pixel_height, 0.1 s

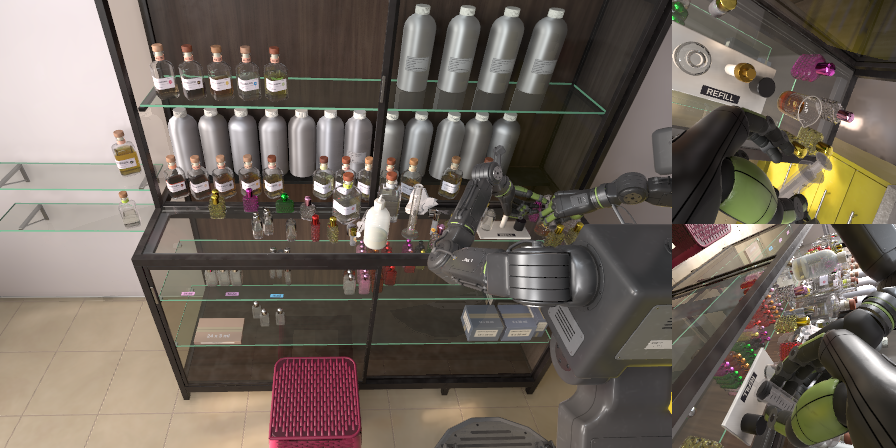R 659 770 976, -2 86 51, -100 0 -3, 15, tips 16 31 124, 24 62 125, 7 61 125, -10 43 56, -22 42 51. L 630 748 1024, 96 14 -24, 1 -87 -50, 40, tips 15 -20 124, 24 -74 125, 6 -75 126, -10 -40 67, -22 -39 60. Base. Camera 913, 2 64 77, 100 -3 0

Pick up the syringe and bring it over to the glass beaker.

R551220144500500500485t501521493i498490497m499488495r500500500l500500500 L543205163500500500500t500500500i500500500m500500499l500500500 B500500500
